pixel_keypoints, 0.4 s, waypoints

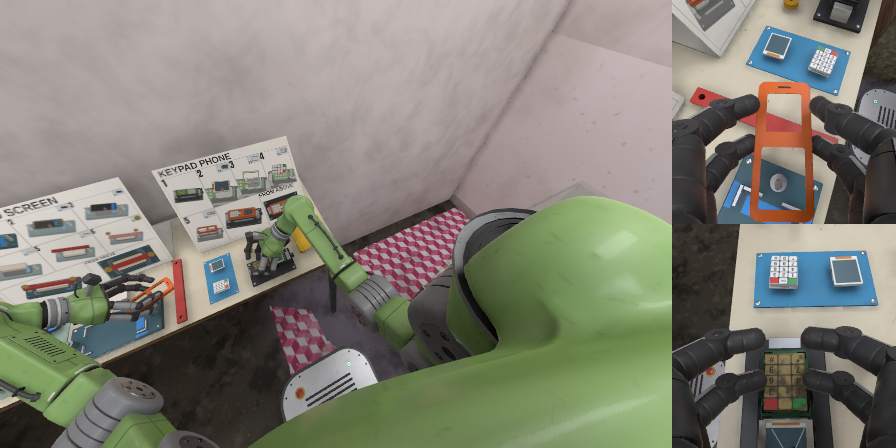R -262 130 714, -63 67 39, -45 -73 52, 24, tips 18 -20 130, 18 20 130, -18 22 131, -18 -21 131. L -507 187 612, 48 1 88, 72 56 -40, 37, tips 18 27 147, 18 -27 147, -18 -29 147, -18 29 147. Base. Camera 717, 0 -58 -81

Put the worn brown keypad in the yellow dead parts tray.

R437519483418562488416549482t500500500i500500500m500496498r500504498 L251620501320613497311588503t500500500i500500500m500529490r500471490 B500500500
